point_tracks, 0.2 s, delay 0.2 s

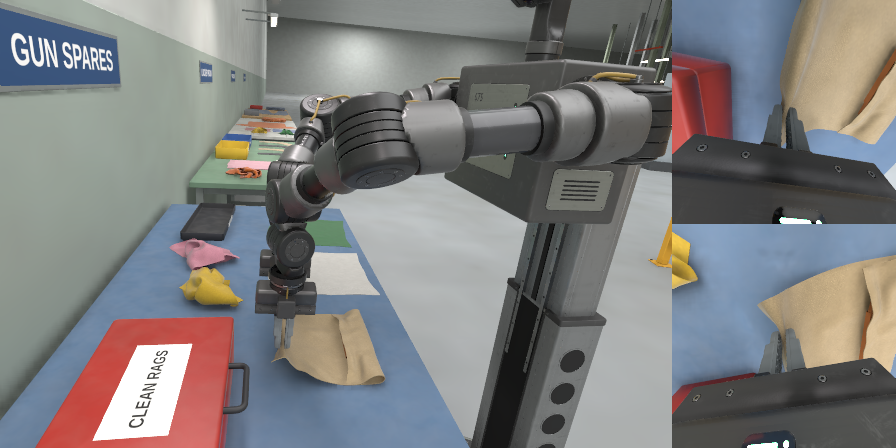R -123 180 950, -10 95 29, 99 5 15, 8. L -105 228 808, -11 94 33, 99 6 15, 8. Base. Camera 1351, 7 -95 -32
0: (285.0, 252.6, 0.915)
1: (275.6, 301.0, 0.948)
2: (287.8, 301.3, 0.952)
10: (285.8, 285.1, 0.768)
11: (288.6, 339.7, 0.810)
12: (274.4, 339.4, 0.806)
base: (0.000, 0.000, 0.000)

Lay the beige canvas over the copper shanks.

0: (300.6, 236.0, 0.911)
1: (288.9, 285.5, 0.940)
2: (300.5, 286.3, 0.944)
10: (305.1, 267.6, 0.757)
11: (304.1, 322.9, 0.801)
12: (290.7, 322.2, 0.797)
